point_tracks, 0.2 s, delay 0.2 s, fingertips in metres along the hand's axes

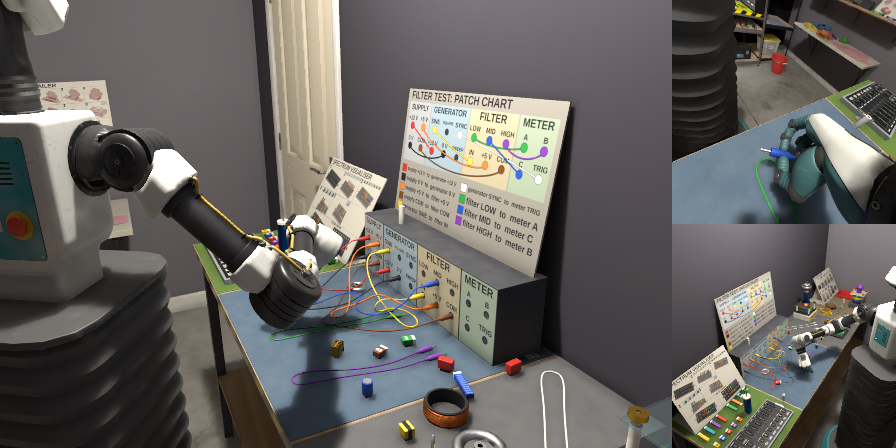R -147 226 1223, -12 99 5, -85 -13 51, 0, tips 17 35 106, 23 56 108, 7 45 62, -10 43 56, -22 42 50. Base. Camera 637, -3 -95 -32
0: (279.4, 267.6, 1.217)
1: (277.1, 317.7, 1.218)
2: (270.6, 315.9, 1.228)
3 thumb: (0.017, 0.035, 0.106)
4 index: (0.023, 0.056, 0.108)
5 middle: (0.007, 0.045, 0.062)
6 ring: (-0.010, 0.043, 0.056)
7 little: (-0.022, 0.042, 0.050)
base: (0.000, 0.000, 0.000)

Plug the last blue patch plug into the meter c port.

0: (300.5, 254.1, 1.220)
1: (294.8, 304.2, 1.214)
2: (290.9, 302.2, 1.231)
3 thumb: (0.020, 0.051, 0.097)
4 index: (0.021, 0.042, 0.098)
6 ring: (-0.010, 0.044, 0.055)
7 little: (-0.021, 0.042, 0.050)
